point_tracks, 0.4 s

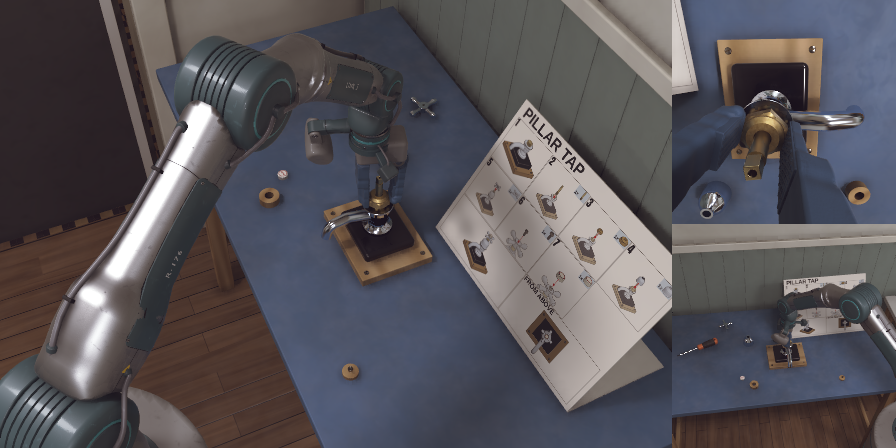R 57 -48 1424, 1 65 76, -100 8 -6, 36. Base. Camera 2000, -1 -64 -77
0: (368.9, 146.9, 1.332)
1: (383.2, 194.6, 1.425)
2: (351.5, 197.2, 1.422)
base: (0.000, 0.000, 0.000)

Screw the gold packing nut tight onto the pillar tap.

0: (372.6, 142.4, 1.340)
1: (374.8, 194.1, 1.427)
2: (366.7, 188.0, 1.437)
